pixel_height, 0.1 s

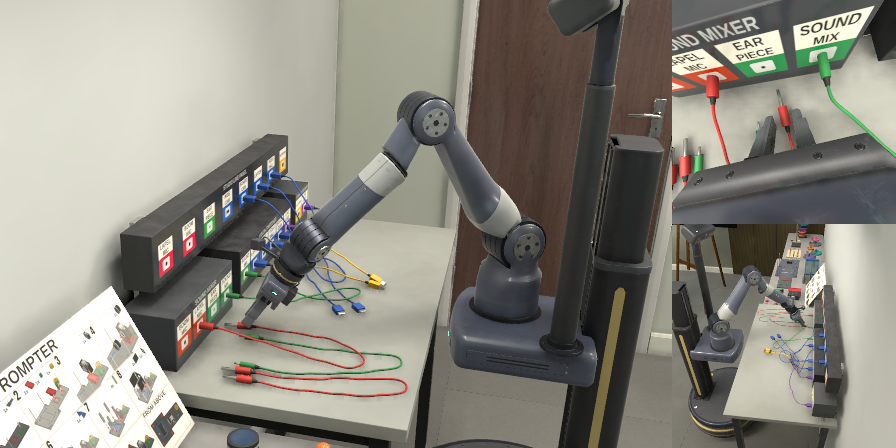R -159 728 1422, -57 82 5, 10 0 100, 26. Base. Camera 758, 1 34 94, 100 -3 0

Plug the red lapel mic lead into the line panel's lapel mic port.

R247320019 B500500500
